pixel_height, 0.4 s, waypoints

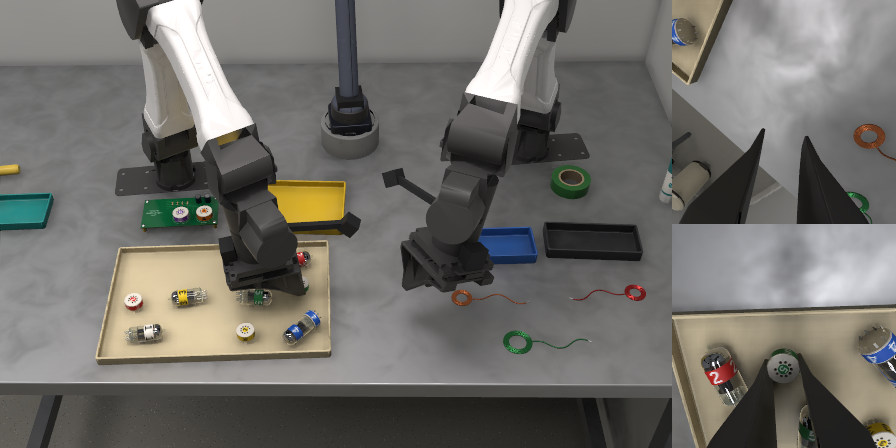R -76 937 829, 10 99 3, 19 1 -98, 24. L 90 884 784, -22 95 -21, 85 30 43, 32. Camera 955, -2 70 71, 100 2 0

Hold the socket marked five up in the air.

R298281018501500500515 L416278072501500500507
